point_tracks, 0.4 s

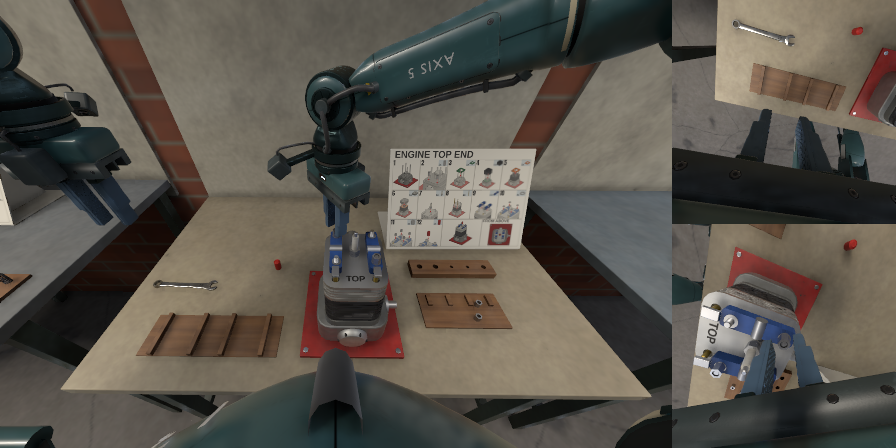R 0 1 414, -1 74 67, -56 -56 62, 22. L -332 -13 335, 0 76 65, 100 -1 0, 29. Base. Head 0 41. Camera 527, 0 -75 -66
0: (335.3, 163.7, 0.334)
1: (341.4, 230.0, 0.401)
2: (328.8, 217.3, 0.427)
10: (44.9, 132.4, 0.257)
11: (129.3, 214.2, 0.335)
12: (96.7, 214.5, 0.335)
base: (0.000, 0.000, 0.000)
head: (-0.001, 0.719)

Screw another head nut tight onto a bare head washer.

0: (356.9, 131.5, 0.298)
1: (363.5, 207.4, 0.371)
2: (340.5, 200.6, 0.384)
10: (44.9, 132.4, 0.257)
11: (129.4, 214.3, 0.335)
12: (96.8, 214.5, 0.335)
